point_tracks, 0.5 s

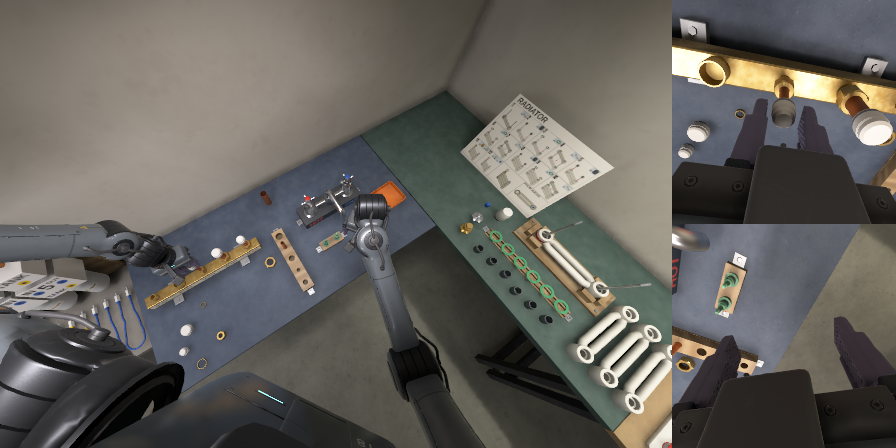R 82 38 750, 0 36 93, 93 35 -14, 94. L -504 146 800, 0 36 93, 84 -51 19, 33. Base. Head 22 69. Camera 944, 0 -36 -93
0: (364.9, 221.1, 0.638)
1: (344.0, 228.7, 0.758)
2: (377.2, 241.2, 0.743)
10: (165.2, 257.5, 0.688)
11: (196.3, 261.3, 0.805)
12: (181.7, 269.5, 0.795)
base: (0.000, 0.000, 0.000)
head: (0.382, 1.199)

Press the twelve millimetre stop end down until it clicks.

0: (364.8, 221.1, 0.638)
1: (343.9, 228.7, 0.758)
2: (377.1, 241.2, 0.742)
10: (161.2, 256.2, 0.674)
11: (188.9, 262.8, 0.787)
12: (183.2, 266.0, 0.783)
head: (0.384, 1.199)
